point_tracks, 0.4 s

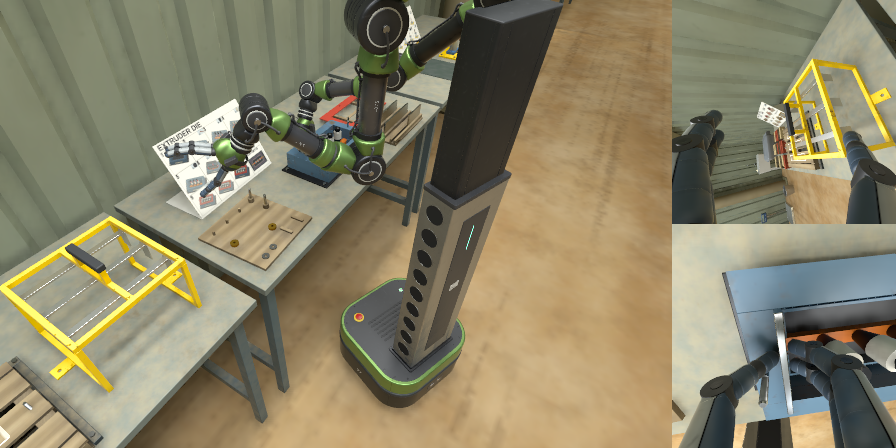R -112 -301 1638, 9 71 70, 54 -63 56, 10, tips 0 -14 145, 12 13 147, -12 13 147. L -374 -130 1014, -91 41 6, 32 63 71, 126, tips 0 75 145, 12 -74 147, -12 -74 147. Base. Camera 1846, 1 -73 -68
0: (303.6, 124.3, 1.553)
1: (305.7, 151.9, 1.629)
2: (309.9, 148.1, 1.646)
3: (0.000, -0.014, 0.145)
4: (0.012, 0.013, 0.147)
5: (-0.012, 0.013, 0.147)
10: (230.4, 152.4, 1.007)
11: (204.0, 191.6, 1.066)
12: (170.5, 150.3, 0.962)
13: (0.000, 0.075, 0.145)
14: (0.012, -0.074, 0.147)
15: (-0.012, -0.074, 0.147)
base: (0.000, 0.000, 0.000)

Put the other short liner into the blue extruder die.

0: (303.3, 117.3, 1.533)
1: (305.4, 145.6, 1.609)
2: (309.9, 141.6, 1.626)
4: (0.012, 0.014, 0.146)
5: (-0.012, 0.014, 0.146)
10: (230.5, 152.4, 1.007)
11: (204.0, 191.5, 1.066)
12: (170.6, 150.1, 0.962)
